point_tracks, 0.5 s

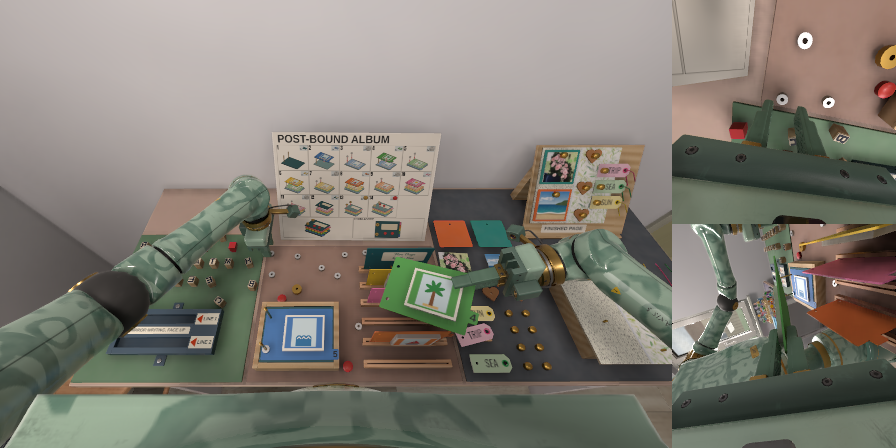R 225 109 504, -93 27 23, 34 52 78, 9. L -183 62 745, -1 59 81, 0 81 -59, 28. Base. Head 0 54. Camera 1472, 0 -58 -81
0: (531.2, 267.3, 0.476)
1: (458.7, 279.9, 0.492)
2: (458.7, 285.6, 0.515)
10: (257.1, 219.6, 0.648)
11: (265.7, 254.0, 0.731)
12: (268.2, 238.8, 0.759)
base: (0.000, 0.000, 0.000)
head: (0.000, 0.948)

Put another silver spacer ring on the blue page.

0: (482.1, 263.2, 0.502)
1: (418.8, 285.9, 0.510)
2: (419.6, 289.0, 0.526)
10: (260.6, 225.6, 0.672)
11: (268.5, 258.2, 0.755)
12: (270.9, 243.2, 0.783)
head: (0.002, 0.947)
